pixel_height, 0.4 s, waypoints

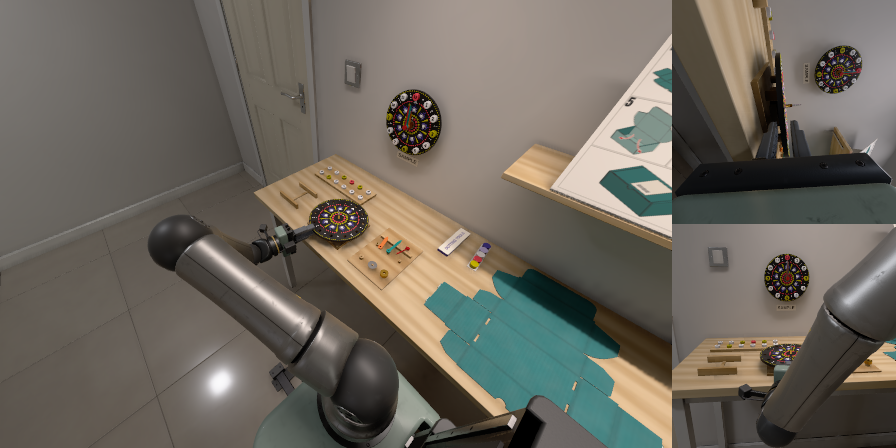R -88 635 589, 86 0 51, 0 -100 0, 18. Base. Camera 672, 0 72 70, 100 0 0

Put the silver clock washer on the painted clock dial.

R301233040499502505500
